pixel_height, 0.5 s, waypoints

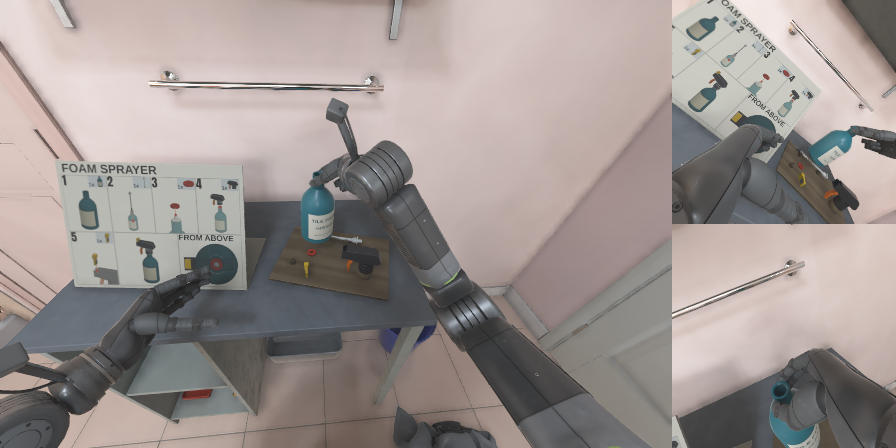R -33 239 461, -71 57 40, 49 0 87, 20, tips 14 30 124, 23 64 125, 6 66 125, -10 43 55, -22 42 51. L -223 359 234, 85 18 49, 50 0 -87, 96, tips 15 12 123, 21 -106 124, 4 -106 125, -13 -107 122, -28 -104 102. Base. Head -9 29. Camera 486, 2 63 78, 100 -3 0

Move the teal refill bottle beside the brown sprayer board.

R282204246499477500485t506527490i498488496m500485494r500500500l500500500 L206295127500500500500 B500500500 E500500
